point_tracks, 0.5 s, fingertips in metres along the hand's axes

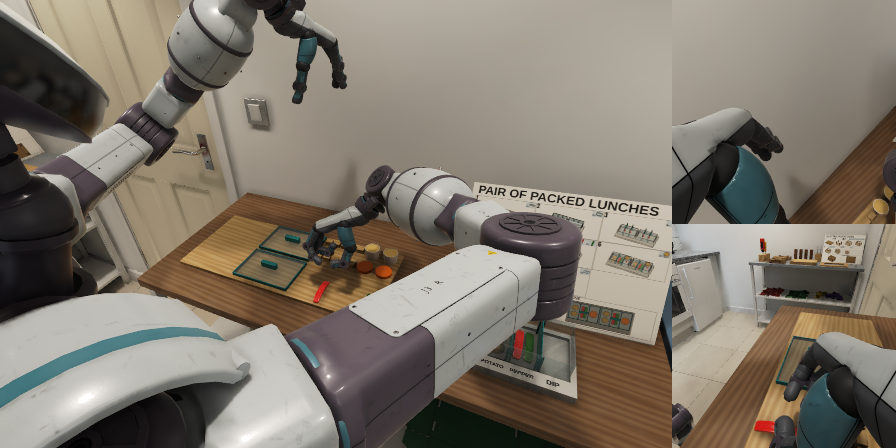R -25 108 942, -16 98 13, -90 -20 39, 10, tips 24 37 133, 26 80 136, 9 54 93. L -37 -314 864, 5 82 57, -66 45 -59, 119, tips 22 14 152, 30 -130 154, 6 -130 154. Base. Camera 716, -6 -82 -57
0: (332.9, 219.1, 0.927)
1: (330.5, 267.1, 0.937)
2: (319.9, 264.1, 0.948)
3 thumb: (0.024, 0.037, 0.133)
4 index: (0.026, 0.080, 0.136)
5 middle: (0.009, 0.054, 0.093)
10: (314.5, 29.5, 0.796)
11: (297.2, 94.8, 0.822)
12: (338.6, 80.5, 0.905)
13 thumb: (0.022, 0.014, 0.152)
14 index: (0.030, -0.130, 0.154)
15 middle: (0.006, -0.130, 0.154)
base: (0.000, 0.000, 0.000)

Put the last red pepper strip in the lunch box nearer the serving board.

0: (330.0, 236.0, 0.969)
1: (327.3, 282.1, 0.975)
2: (317.0, 279.1, 0.987)
3 thumb: (0.024, 0.036, 0.133)
4 index: (0.026, 0.079, 0.135)
5 middle: (0.009, 0.055, 0.092)
10: (314.6, 29.4, 0.795)
11: (297.4, 94.8, 0.822)
12: (338.8, 80.4, 0.905)
